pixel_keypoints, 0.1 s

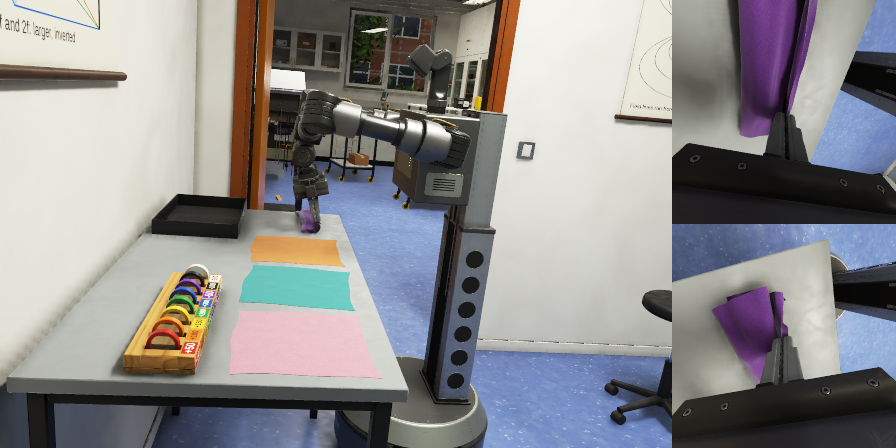R -77 -57 1910, 17 95 26, 98 -17 0, 2. L -64 -22 1770, 18 95 25, 98 -19 0, 2. Base. Camera 464, 9 -97 -25

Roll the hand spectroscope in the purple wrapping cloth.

R467424499470474499480471499 L468435499481485499472488499 B500500500
